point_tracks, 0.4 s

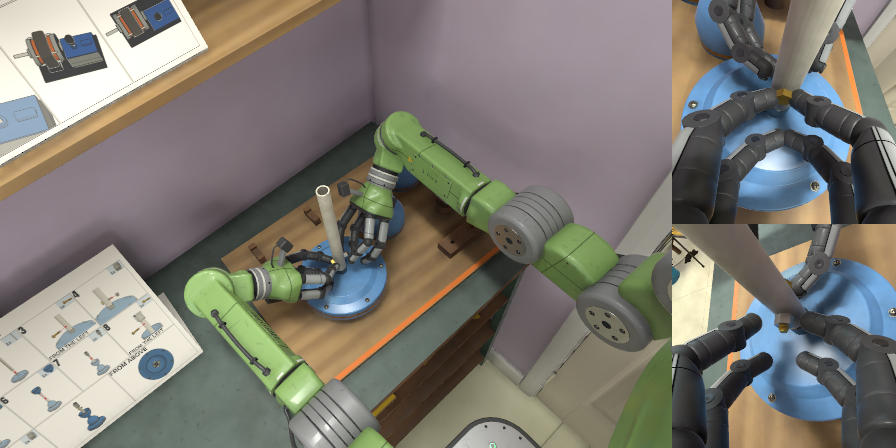R 36 60 956, -34 92 19, -50 -35 79, 28, tips 18 -24 146, 18 20 146, -18 18 146, -18 -18 146. L -15 95 946, 79 -8 61, 56 50 -66, 6, tips 18 10 146, 18 -12 146, -18 -4 145, -18 5 144. Base. Camera 1786, -12 -56 -82
0: (373.3, 197.9, 0.934)
1: (358.8, 257.2, 0.937)
2: (346.2, 247.8, 0.975)
3: (0.018, -0.024, 0.146)
4: (0.018, 0.020, 0.146)
5: (-0.018, 0.018, 0.146)
6: (-0.018, -0.018, 0.146)
10: (276.7, 279.2, 0.873)
11: (331.4, 273.8, 0.937)
12: (324.3, 266.5, 0.955)
13: (0.018, 0.010, 0.146)
14: (0.018, -0.012, 0.146)
15: (-0.018, -0.004, 0.145)
16: (-0.018, 0.005, 0.144)
base: (0.000, 0.000, 0.000)

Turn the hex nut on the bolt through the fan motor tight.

0: (373.2, 197.8, 0.934)
1: (357.9, 256.6, 0.939)
2: (346.9, 248.3, 0.973)
3: (0.018, -0.020, 0.146)
4: (0.018, 0.020, 0.147)
5: (-0.018, 0.020, 0.146)
6: (-0.018, -0.019, 0.146)
10: (276.5, 279.5, 0.872)
11: (330.3, 273.1, 0.939)
12: (324.8, 267.5, 0.953)
13: (0.018, -0.018, 0.128)
14: (0.021, 0.029, 0.116)
15: (-0.018, 0.032, 0.117)
16: (-0.018, -0.031, 0.117)
